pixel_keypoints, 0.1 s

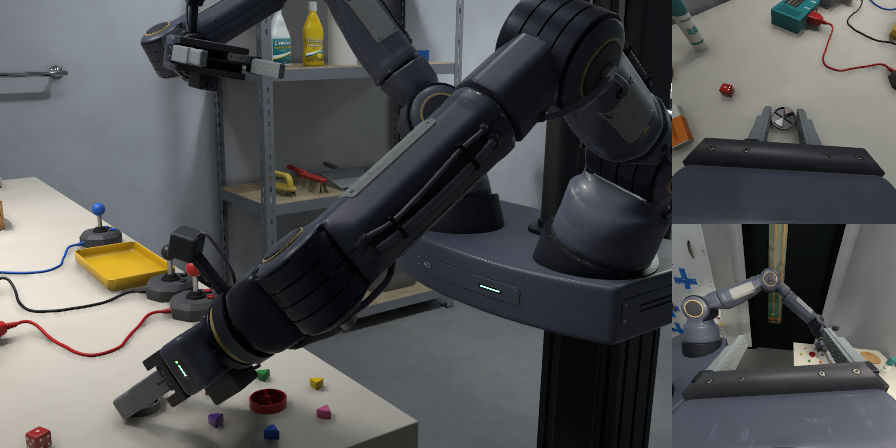R -129 -215 1012, 60 26 -76, -78 -1 -62, 110. L -181 159 711, -73 51 45, 39 -23 89, 35. Camera 1145, -1 -97 -25

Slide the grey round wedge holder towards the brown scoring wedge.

R363249500443271500360251500 L392666499330728507285774491
